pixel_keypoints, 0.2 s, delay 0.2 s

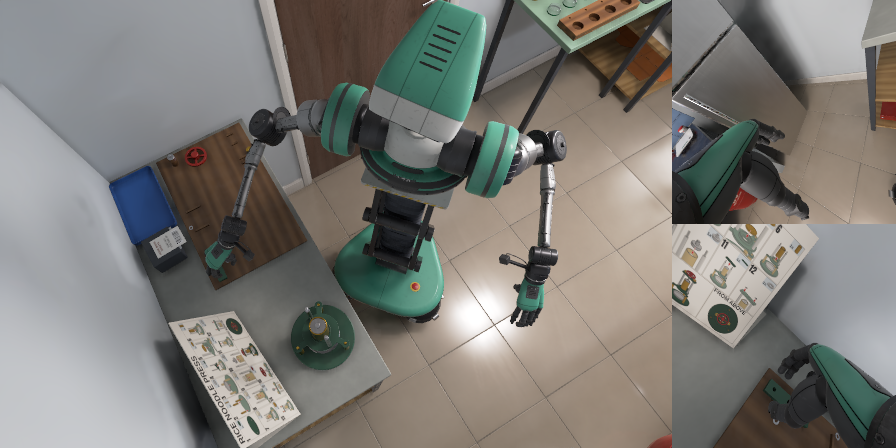R -379 151 1579, 5 38 92, -78 59 -20, 42, tips 15 18 124, 23 76 126, 7 75 126, -10 40 66, -22 39 59. L 575 258 1475, 5 37 93, 18 -92 36, 96, tips 15 12 123, 21 -101 126, 4 -106 126, -13 -107 122, -28 -104 102. Base. Camera 1609, -5 -39 -92

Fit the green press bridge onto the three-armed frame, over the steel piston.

R367538542387547539369562539t500500500r500499500l500500500 Lt500500500i500496499m500500500l500500500 B500500500
